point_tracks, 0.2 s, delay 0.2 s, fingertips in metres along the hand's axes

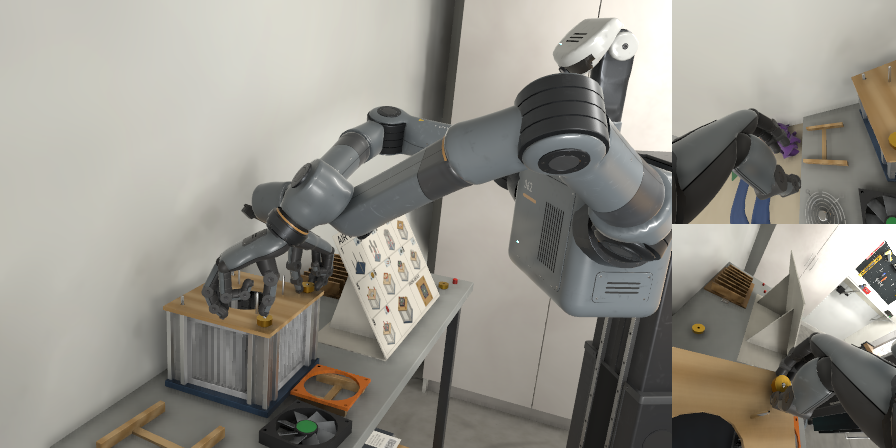R -59 123 1316, -6 96 29, 73 -16 67, 22, tips 17 26 124, 25 64 125, 6 65 125, -13 40 65. L -142 127 976, -6 95 29, 99 3 10, 44, tips 17 -16 124, 26 -77 125, 6 -77 124, -13 -40 67. Base. Camera 697, 6 -95 -29
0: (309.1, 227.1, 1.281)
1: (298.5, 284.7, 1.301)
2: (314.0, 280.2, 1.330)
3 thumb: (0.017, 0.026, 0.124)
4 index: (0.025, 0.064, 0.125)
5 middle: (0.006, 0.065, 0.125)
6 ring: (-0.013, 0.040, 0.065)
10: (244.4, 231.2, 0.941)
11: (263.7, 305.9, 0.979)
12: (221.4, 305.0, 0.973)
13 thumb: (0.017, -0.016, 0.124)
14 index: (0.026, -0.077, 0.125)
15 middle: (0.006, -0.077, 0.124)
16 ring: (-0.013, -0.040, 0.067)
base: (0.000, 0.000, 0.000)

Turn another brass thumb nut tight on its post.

0: (309.1, 226.8, 1.280)
1: (299.9, 281.5, 1.316)
2: (312.6, 282.7, 1.314)
3 thumb: (0.017, 0.039, 0.121)
4 index: (0.025, 0.057, 0.123)
5 middle: (0.006, 0.059, 0.123)
6 ring: (-0.013, 0.040, 0.061)
10: (243.8, 231.4, 0.941)
11: (263.2, 306.1, 0.979)
12: (220.9, 305.2, 0.973)
